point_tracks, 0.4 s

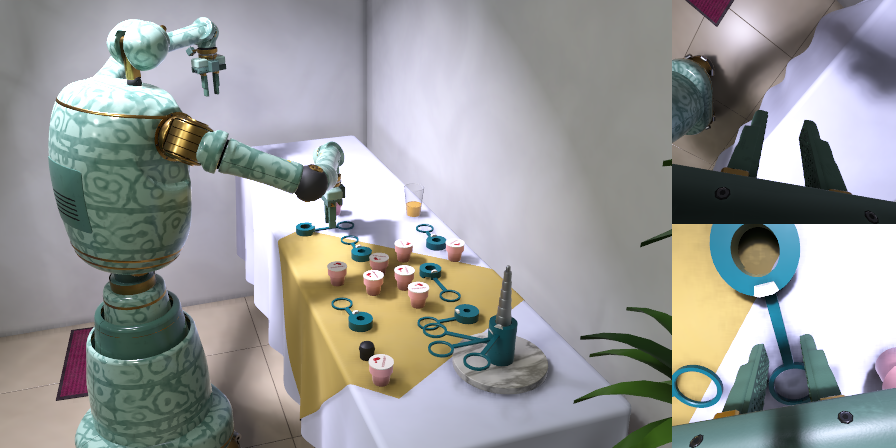R -17 -7 2139, 2 91 42, -29 -40 87, 30. L -437 -464 2467, 3 91 42, 76 -29 58, 30. Base. Camera 928, -2 -90 -43
0: (328.5, 183.9, 2.089)
1: (331.9, 223.9, 2.118)
2: (327.2, 217.4, 2.161)
10: (207.0, 56.3, 2.416)
11: (216.7, 89.4, 2.481)
12: (204.3, 92.0, 2.452)
base: (0.000, 0.000, 0.000)

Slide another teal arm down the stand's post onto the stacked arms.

0: (328.7, 187.5, 2.094)
1: (332.1, 227.3, 2.123)
2: (327.4, 220.7, 2.166)
10: (206.9, 56.3, 2.416)
11: (216.6, 89.4, 2.481)
12: (204.2, 92.0, 2.452)
